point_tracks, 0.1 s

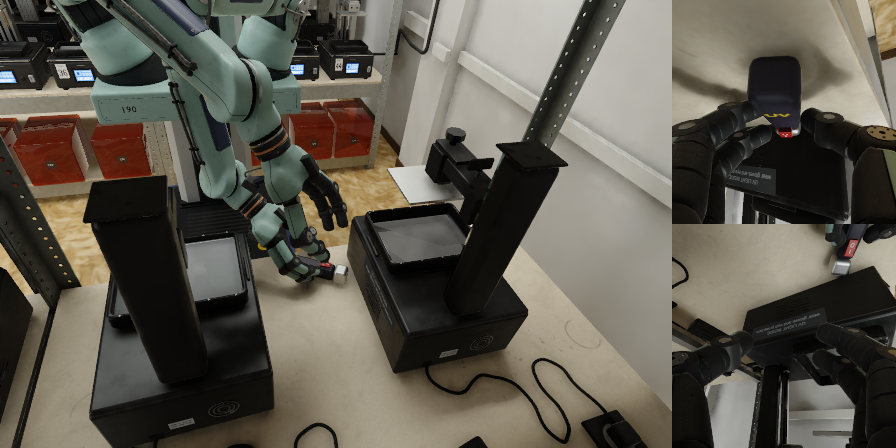R -15 20 687, 44 75 49, 23 -63 74, 64, tips 0 -44 176, 15 42 178, -15 42 178. L -50 92 900, 70 68 21, 31 -56 77, 32, tips 0 29 176, 15 -28 178, -15 -25 177. Camera 694, 8 -75 -66
0: (292.7, 179.7, 0.628)
1: (320.4, 250.2, 0.655)
2: (332.0, 219.5, 0.718)
3: (0.000, -0.044, 0.176)
4: (0.015, 0.042, 0.178)
5: (-0.015, 0.042, 0.178)
10: (275.9, 227.2, 0.875)
11: (317.5, 255.5, 0.921)
12: (309.5, 269.8, 0.880)
13: (0.000, 0.029, 0.176)
14: (0.015, -0.028, 0.178)
15: (-0.015, -0.025, 0.177)

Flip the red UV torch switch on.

0: (292.8, 179.7, 0.628)
1: (320.4, 250.3, 0.655)
2: (332.2, 219.4, 0.718)
3: (0.000, -0.044, 0.177)
4: (0.015, 0.044, 0.178)
5: (-0.015, 0.044, 0.178)
10: (283.0, 224.0, 0.859)
11: (319.5, 253.1, 0.928)
12: (308.8, 273.3, 0.873)
13: (0.000, 0.038, 0.176)
14: (0.015, -0.034, 0.178)
15: (-0.015, -0.037, 0.178)
